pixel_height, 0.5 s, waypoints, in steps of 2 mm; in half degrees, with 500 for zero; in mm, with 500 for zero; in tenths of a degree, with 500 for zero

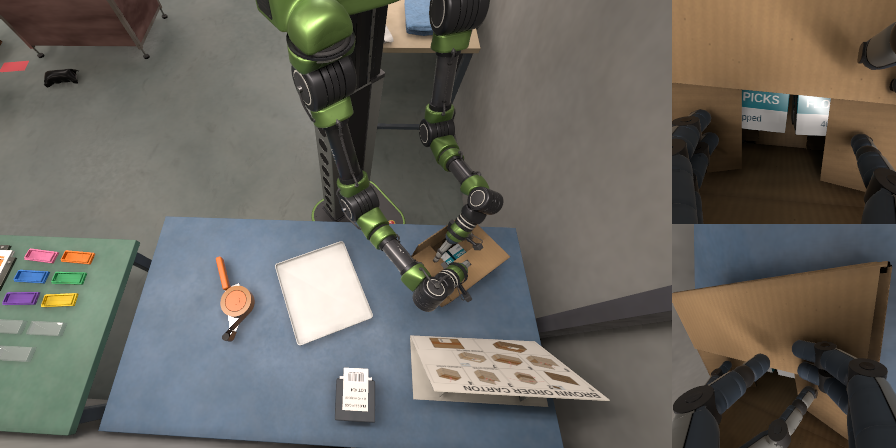R 367 994 282, 36 87 34, -75 49 -45, 22, tips 0 -22 145, 12 16 145, -12 19 146. L 383 1021 377, 9 99 -11, -83 2 -56, 126, tips 0 72 146, 12 -74 147, -12 -69 148. Base. Camera 1910, -2 91 42, 100 3 0

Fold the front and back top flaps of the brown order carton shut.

R452271454501500500514t500500500i500519505m500510504 L456236480500502501499t500502500i500500500m500495499 B500500500
